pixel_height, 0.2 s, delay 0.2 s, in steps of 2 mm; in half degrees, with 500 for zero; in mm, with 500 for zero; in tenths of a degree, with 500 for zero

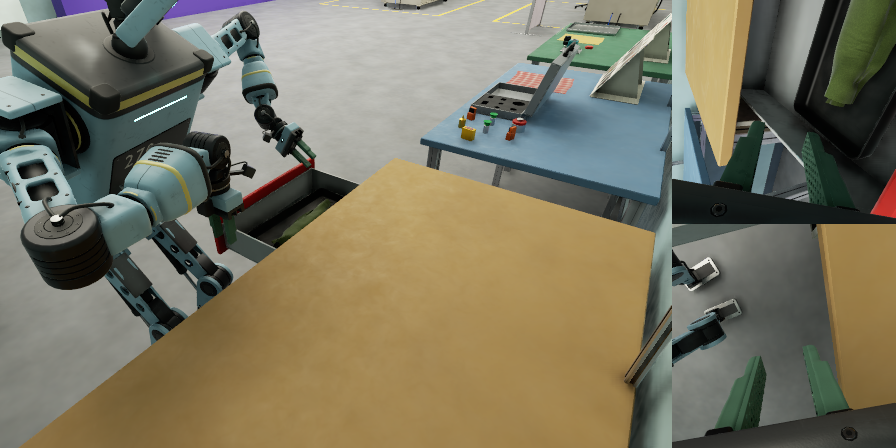R -255 563 749, 1 100 0, 82 -1 -57, 34. L -92 624 1245, 71 52 -48, -42 85 31, 34. Base. Camera 1438, 0 58 81, 100 1 0

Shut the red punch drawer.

R212241443500500500500 L283156406492501489500
